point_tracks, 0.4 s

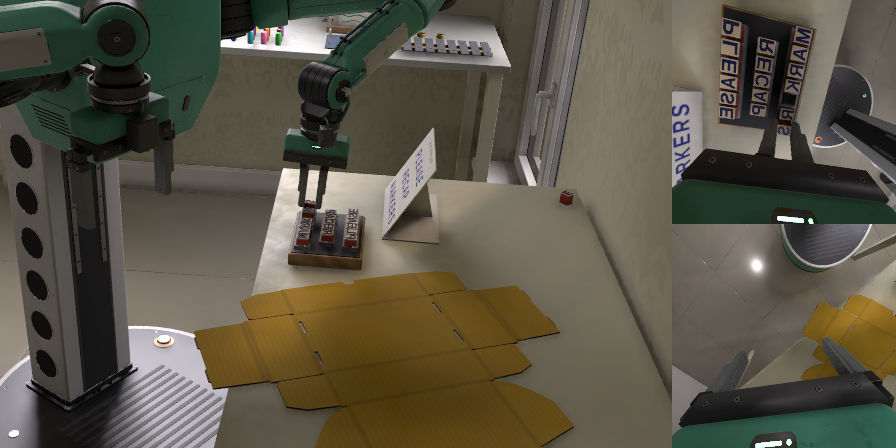R -250 -29 1055, -6 88 47, 58 -35 73, 110. L -46 -42 1575, -13 92 36, -99 -14 -1, 19. Base. Camera 754, 6 -88 -47
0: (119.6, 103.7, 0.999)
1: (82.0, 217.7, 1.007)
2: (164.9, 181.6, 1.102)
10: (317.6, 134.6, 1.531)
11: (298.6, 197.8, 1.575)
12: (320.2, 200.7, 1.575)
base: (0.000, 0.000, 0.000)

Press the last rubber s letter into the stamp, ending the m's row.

0: (119.5, 103.9, 0.998)
1: (81.9, 217.9, 1.007)
2: (164.8, 181.7, 1.102)
10: (312.2, 136.9, 1.527)
11: (302.9, 200.7, 1.575)
12: (314.1, 201.6, 1.575)
